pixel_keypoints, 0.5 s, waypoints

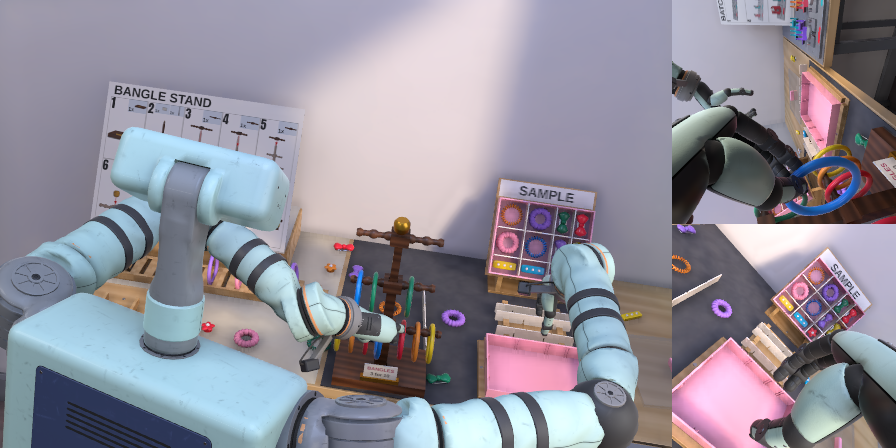R 353 163 1427, -9 84 53, 14 -52 84, 38, tips 12 14 104, 18 65 106, 3 65 105. L 75 183 1388, 12 20 97, -99 -6 14, 4, tips 12 -30 104, 18 -46 105, 3 -47 105. Base. Camera 1801, 9 -84 -53

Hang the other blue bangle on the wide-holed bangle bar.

R721555500706658499704625502t500500500i500500500m500500500 L603628511599635510610637511t501493497i499505498m500502499 B500500500
